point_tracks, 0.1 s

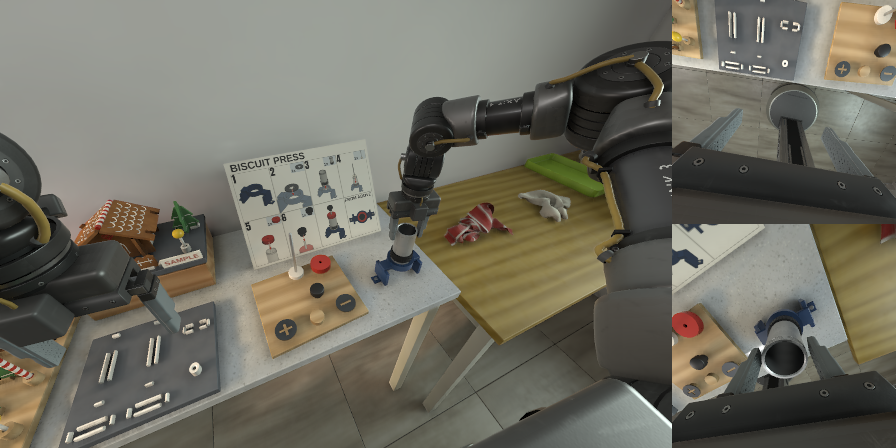R 183 24 657, 0 77 64, 99 -10 12, 63. L -257 130 289, 0 77 64, 95 -20 24, 110. Base. Camera 1439, 0 -77 -64
0: (414.1, 193.8, 0.581)
1: (389.5, 233.9, 0.653)
2: (419.8, 230.7, 0.662)
10: (32.3, 268.3, 0.212)
11: (174.9, 319.2, 0.305)
12: (43.8, 354.3, 0.274)
base: (0.000, 0.000, 0.000)

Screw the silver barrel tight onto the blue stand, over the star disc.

0: (414.1, 194.0, 0.580)
1: (394.2, 239.4, 0.637)
2: (414.7, 226.1, 0.677)
10: (31.8, 268.5, 0.212)
11: (174.7, 319.3, 0.305)
12: (43.5, 354.4, 0.274)
